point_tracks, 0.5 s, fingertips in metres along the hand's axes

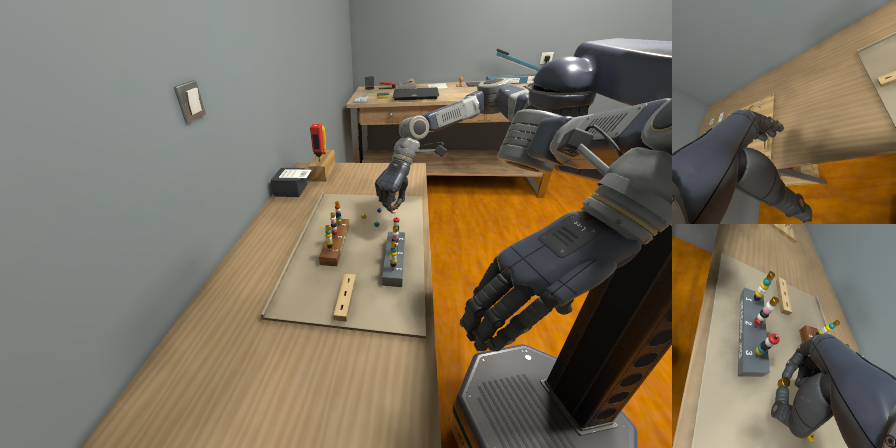R 175 -44 962, 8 83 55, -66 45 -60, 2, tips 17 34 106, 18 58 108, 6 43 69, -10 41 62, -22 40 56. L 214 106 381, 8 83 55, 98 -15 8, 96, tips 15 12 123, 21 -106 124, 4 -106 125, -13 -107 122, -28 -104 102. Base. Camera 1402, -8 -83 -55
0: (394.6, 171.0, 0.896)
1: (395.8, 206.6, 0.968)
2: (391.7, 209.8, 0.955)
3 thumb: (0.017, 0.034, 0.106)
4 index: (0.018, 0.058, 0.108)
5 middle: (0.006, 0.043, 0.069)
6 ring: (-0.010, 0.041, 0.062)
7 little: (-0.022, 0.040, 0.056)
10: (543.9, 229.4, 0.315)
11: (562.2, 304.7, 0.386)
12: (469.8, 322.2, 0.376)
13 thumb: (0.015, 0.012, 0.123)
14 index: (0.021, -0.106, 0.124)
15 middle: (0.004, -0.106, 0.125)
16 ring: (-0.013, -0.107, 0.122)
17 little: (-0.028, -0.104, 0.102)
base: (0.000, 0.000, 0.000)

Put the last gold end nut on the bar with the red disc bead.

0: (395.6, 175.7, 0.834)
1: (396.7, 213.7, 0.905)
2: (392.7, 216.8, 0.893)
3 thumb: (0.017, 0.036, 0.105)
4 index: (0.018, 0.055, 0.107)
5 middle: (0.006, 0.043, 0.070)
7 little: (-0.021, 0.040, 0.055)
10: (543.9, 229.1, 0.315)
11: (562.2, 304.4, 0.386)
12: (469.8, 321.9, 0.376)
